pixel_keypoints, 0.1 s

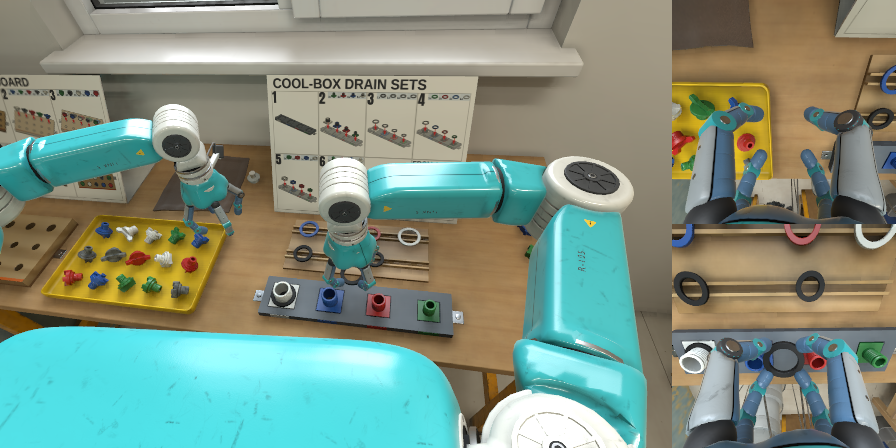R 30 88 636, 9 61 79, 58 61 -54, 40, tips 0 -27 123, 26 0 123, 0 26 122, -27 0 123. L -236 -9 721, 7 63 77, 80 -50 33, 61, tips 0 37 123, 37 0 123, 0 -38 123, -37 0 123. Base. Camera 630, -8 -62 -78

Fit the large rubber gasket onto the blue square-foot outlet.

R491529488491571485505598497t500504499i493500498m500494498r507500498 L359425524399473522361504520t500500500i500500500m500501500r500500500 B500500500
